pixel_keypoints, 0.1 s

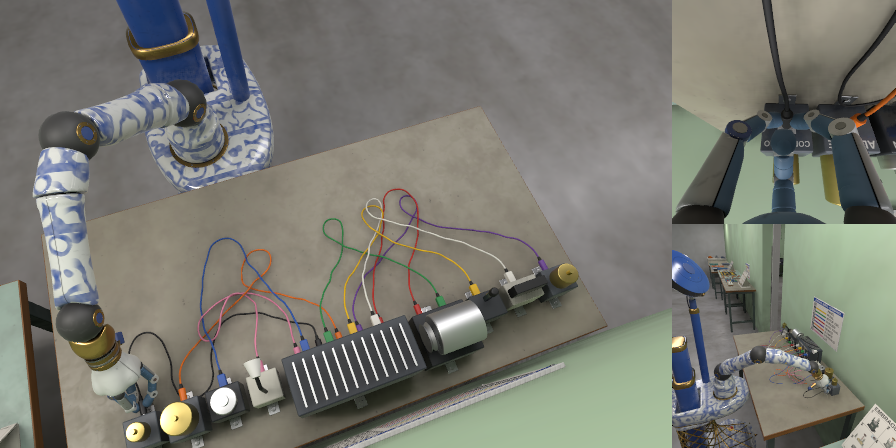R -400 372 965, 18 81 56, 97 -3 -26, 14, tips 0 -9 147, 12 10 142, 18 -11 95. Base. Camera 1086, 2 -40 -92

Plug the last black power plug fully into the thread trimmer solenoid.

R278716500300772497308773501t500514492i486486490m500500500 B500500500
